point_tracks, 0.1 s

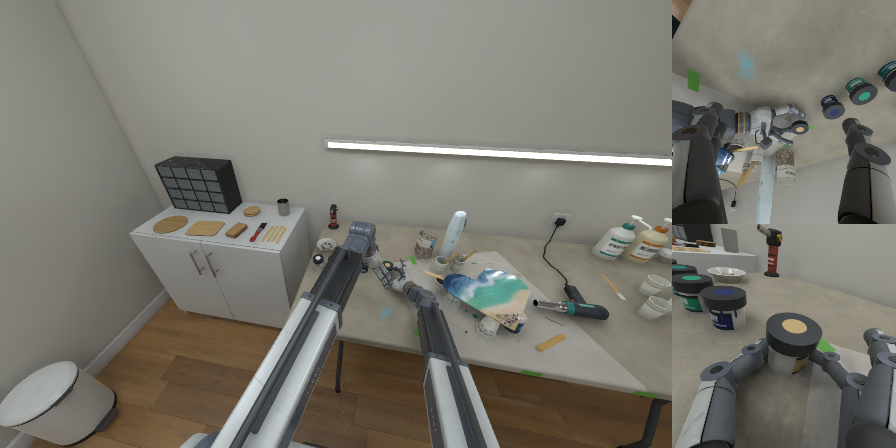R 238 219 1055, -40 -29 87, 87 -42 27, 67, tips 0 -23 148, 12 89 138, -12 32 146. L 139 177 840, 25 63 74, -63 -48 61, 126, tips 0 76 145, 12 -74 147, -12 -74 146. Camera 807, 0 -82 -57
0: (402.6, 282.7, 0.951)
1: (378.1, 273.8, 1.044)
2: (393.0, 265.1, 1.067)
3: (0.000, -0.023, 0.148)
4: (0.012, 0.089, 0.138)
5: (-0.012, 0.032, 0.146)
10: (367.5, 253.4, 0.751)
11: (358.4, 259.0, 0.885)
12: (387.0, 282.7, 0.796)
13: (0.000, 0.076, 0.145)
14: (0.012, -0.074, 0.147)
15: (-0.012, -0.074, 0.146)

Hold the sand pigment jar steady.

0: (402.8, 282.2, 0.953)
1: (379.7, 272.6, 1.048)
2: (392.0, 265.5, 1.067)
3: (0.000, -0.009, 0.144)
5: (-0.012, 0.012, 0.142)
10: (367.4, 253.5, 0.752)
11: (358.4, 259.1, 0.885)
12: (386.9, 282.8, 0.795)
14: (0.012, -0.073, 0.147)
